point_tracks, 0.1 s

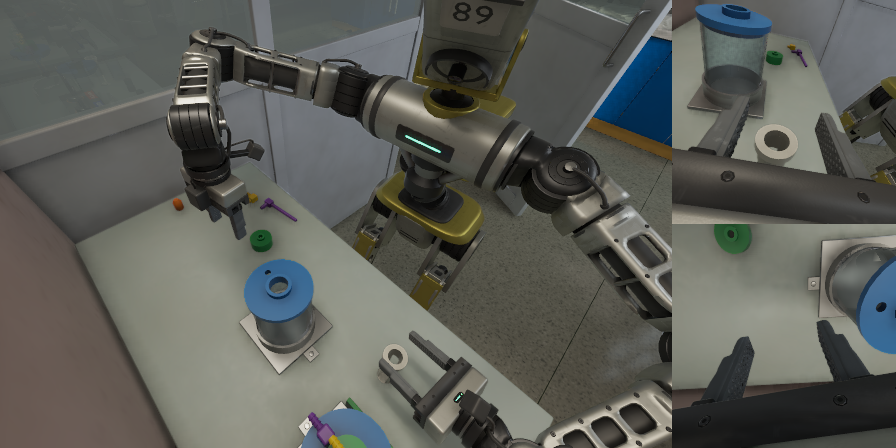R -210 -1 598, -4 67 74, 80 47 -38, 62. L 111 219 524, -63 -45 64, 77 -45 44, 64. Base. Camera 684, 4 -66 -75
0: (210.4, 173.8, 0.509)
1: (212.9, 212.8, 0.614)
2: (240.9, 232.5, 0.583)
10: (463.3, 410.9, 0.448)
11: (416.7, 336.4, 0.543)
12: (382.8, 368.1, 0.505)
base: (0.000, 0.000, 0.000)

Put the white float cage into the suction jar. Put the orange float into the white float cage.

0: (195.6, 162.2, 0.537)
1: (200.3, 201.3, 0.641)
2: (226.5, 219.6, 0.611)
10: (463.3, 410.8, 0.448)
11: (416.7, 336.3, 0.543)
12: (382.8, 368.0, 0.505)
